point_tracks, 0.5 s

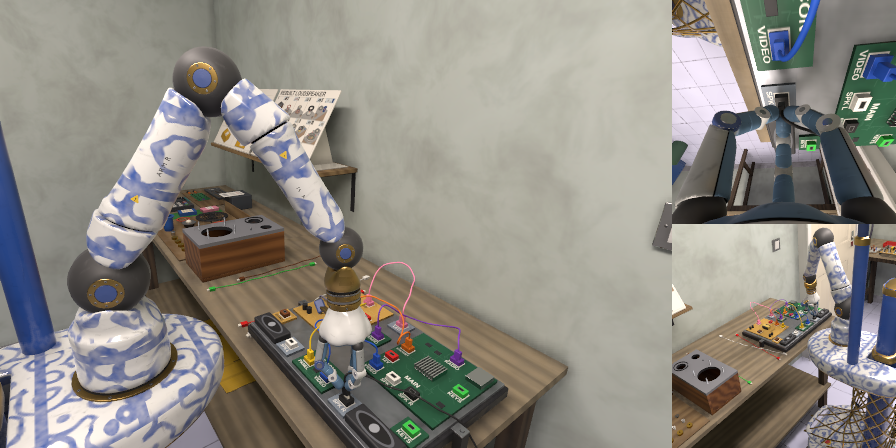R 22 286 690, 5 98 20, 100 -5 1, 4, tips 0 -15 145, 8 4 146, -5 2 145. Base. Camera 588, 2 -94 -33
0: (343.8, 319.3, 0.665)
1: (340.4, 380.8, 0.689)
2: (353.4, 380.0, 0.690)
3: (0.000, -0.015, 0.145)
4: (0.008, 0.004, 0.146)
5: (-0.005, 0.002, 0.145)
base: (0.000, 0.000, 0.000)

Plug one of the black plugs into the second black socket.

0: (350.5, 325.6, 0.645)
1: (343.7, 383.2, 0.683)
2: (354.8, 382.8, 0.684)
3: (0.000, -0.002, 0.148)
4: (-0.004, 0.001, 0.141)
5: (-0.005, 0.005, 0.146)
